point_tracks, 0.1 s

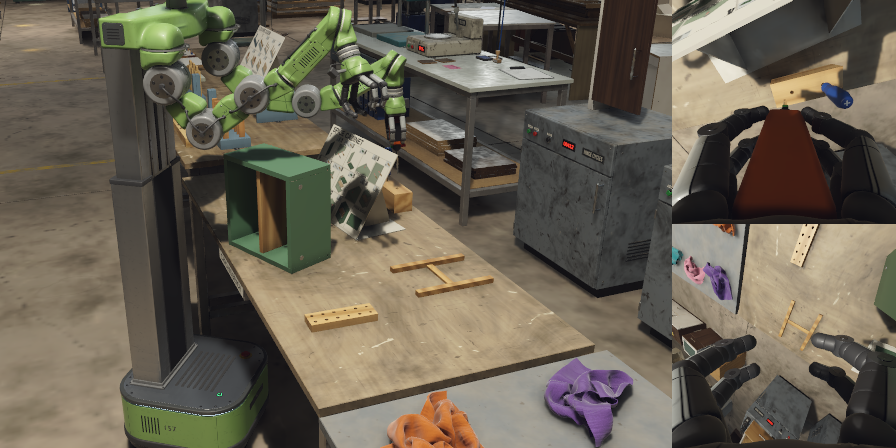R 89 -301 2037, 33 94 2, -62 20 76, 56, tips 18 -36 136, 18 37 136, -18 36 136, -18 -36 136. L 203 -291 2575, 7 90 42, -10 -41 90, 34, tips 19 26 146, 18 -24 146, -18 -25 146, -18 26 146. Base. Camera 988, 0 -92 -39
0: (353.2, 68.6, 2.034)
1: (377.6, 106.4, 2.008)
2: (359.0, 115.4, 2.066)
3: (0.018, -0.036, 0.136)
4: (0.018, 0.037, 0.136)
5: (-0.018, 0.036, 0.136)
6: (-0.018, -0.036, 0.136)
10: (393.5, 102.9, 2.525)
11: (393.5, 134.8, 2.600)
12: (396.2, 139.7, 2.551)
13: (0.019, 0.026, 0.146)
14: (0.018, -0.024, 0.146)
15: (-0.018, -0.025, 0.146)
16: (-0.018, 0.026, 0.146)
base: (0.000, 0.000, 0.000)

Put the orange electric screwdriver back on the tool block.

0: (353.2, 68.6, 2.034)
1: (377.5, 106.4, 2.008)
2: (359.0, 115.3, 2.066)
5: (-0.018, 0.037, 0.136)
10: (395.5, 107.4, 2.550)
11: (393.5, 140.1, 2.616)
12: (397.3, 143.3, 2.581)
13: (0.018, -0.005, 0.132)
14: (0.021, 0.018, 0.124)
15: (-0.015, 0.018, 0.123)
16: (-0.015, -0.018, 0.121)
